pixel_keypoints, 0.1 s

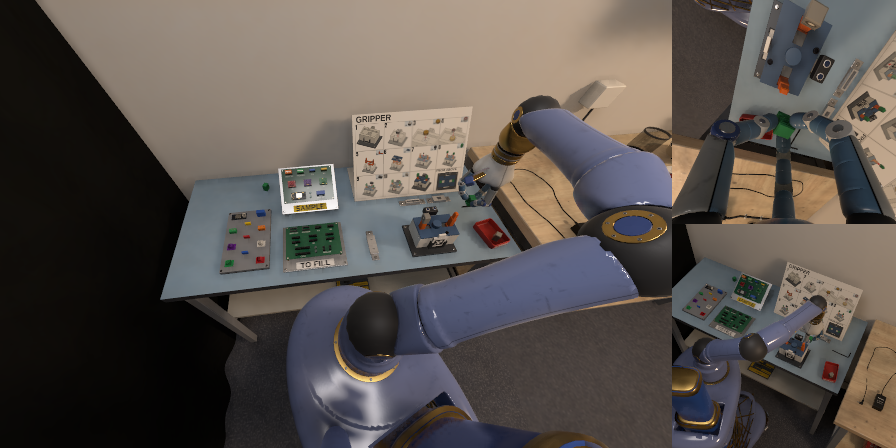R 387 -73 681, -1 55 84, 1 -84 55, 16, tips 0 -16 145, 15 8 146, -13 7 146. Base. Camera 700, 0 -58 -81

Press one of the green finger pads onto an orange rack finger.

R652416484630468491627459479t500506497i490495495m510495495 B500500500
